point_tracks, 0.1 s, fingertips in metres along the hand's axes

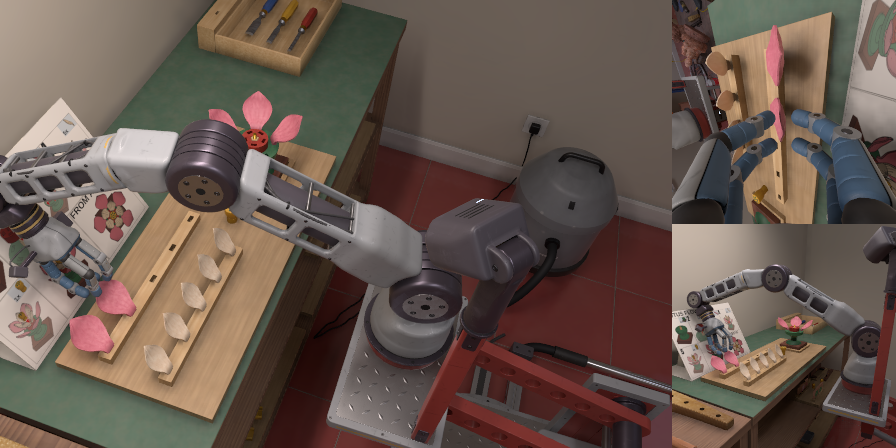R -444 108 1202, 46 69 56, -83 10 55, 17, tips 18 -17 147, 18 16 147, -18 16 146, -18 -16 146. Base. Camera 1147, 9 -62 -78
0: (46.6, 237.6, 1.134)
1: (99.3, 281.1, 1.192)
2: (86.6, 282.2, 1.212)
3 thumb: (0.018, -0.017, 0.147)
4 index: (0.018, 0.016, 0.147)
5 middle: (-0.018, 0.016, 0.146)
6 ring: (-0.018, -0.016, 0.146)
base: (0.000, 0.000, 0.000)

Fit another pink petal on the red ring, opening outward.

0: (54.8, 244.7, 1.145)
1: (105.7, 287.5, 1.204)
2: (94.7, 288.3, 1.222)
3 thumb: (0.018, -0.013, 0.147)
4 index: (0.018, 0.013, 0.147)
5 middle: (-0.018, 0.014, 0.146)
6 ring: (-0.018, -0.014, 0.146)
